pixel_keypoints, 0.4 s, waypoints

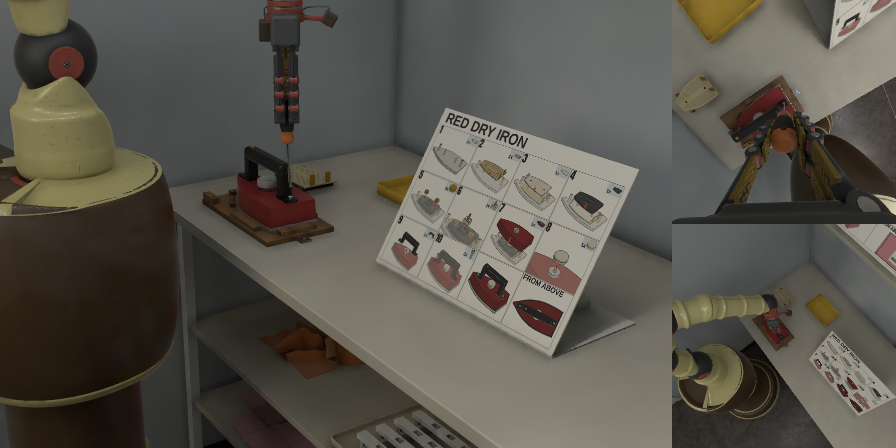R -90 -211 1765, 0 93 37, 5 37 -93, 30. Base. Camera 701, 1 -93 -37

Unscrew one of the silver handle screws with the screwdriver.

R450230502460324496441329509 B500500500
